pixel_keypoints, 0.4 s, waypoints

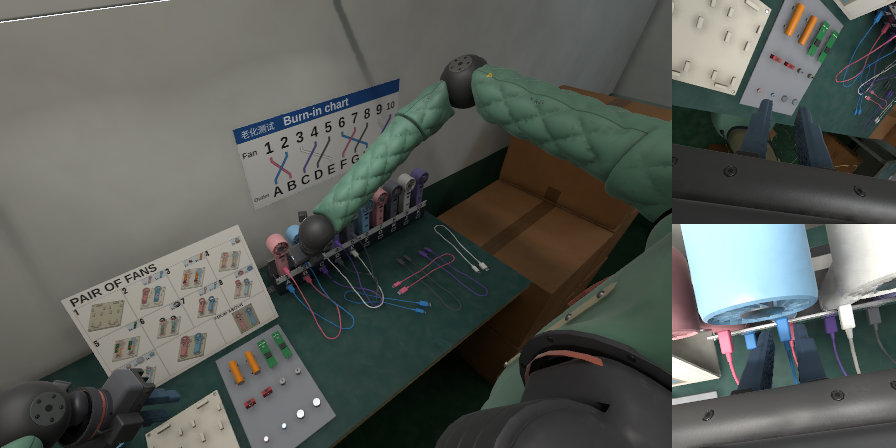R -90 107 977, -21 41 89, 82 -41 39, 21. L -292 311 561, 36 38 85, 51 -84 16, 24. Base. Camera 842, -5 -75 -66

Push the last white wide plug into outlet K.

R490526470480549482494543474 L262780501338751501322787501 B500500500
